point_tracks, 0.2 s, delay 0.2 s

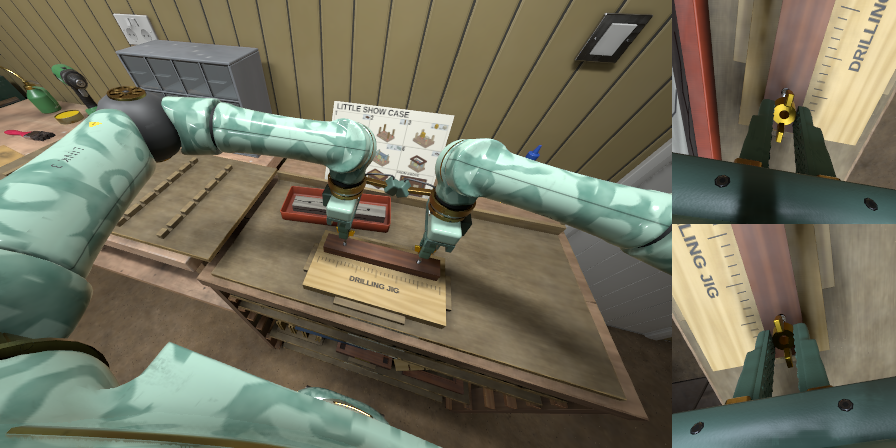R 193 52 483, 0 64 76, 28 -73 62, 18. L 21 12 515, 1 65 76, -29 73 -62, 18. Base. Head 17 50. Camera 524, 0 -64 -77
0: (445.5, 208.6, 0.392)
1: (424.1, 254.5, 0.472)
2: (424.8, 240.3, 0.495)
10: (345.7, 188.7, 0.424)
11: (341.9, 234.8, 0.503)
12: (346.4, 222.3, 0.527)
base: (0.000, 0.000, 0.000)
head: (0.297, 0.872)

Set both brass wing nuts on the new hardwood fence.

0: (440.5, 218.8, 0.408)
1: (420.7, 257.9, 0.494)
2: (421.2, 250.6, 0.506)
10: (345.1, 198.5, 0.440)
11: (342.7, 238.6, 0.525)
12: (344.9, 232.2, 0.538)
